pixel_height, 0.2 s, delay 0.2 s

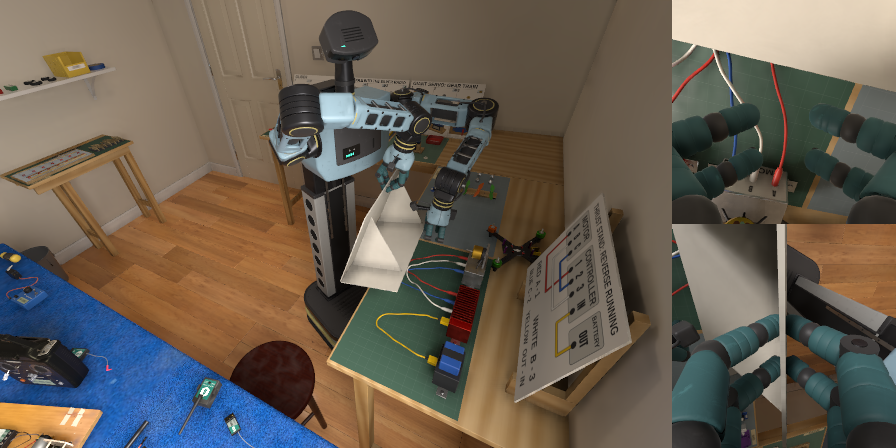R 121 514 827, -26 96 14, -86 -29 42, 0, tips 19 -6 130, 19 6 130, -19 6 130, -19 -6 130. L 258 701 783, -14 99 3, 24 0 97, 29, tips 19 23 109, 19 -23 109, -19 -23 109, -19 23 109. Base. Camera 800, -5 62 78, 100 8 0

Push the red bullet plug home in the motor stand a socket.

R385191259507500517500t500528481i500459461m500460463r500540463 L425252032500474500501t500500500i500500500m500500500r500500500 B500500500
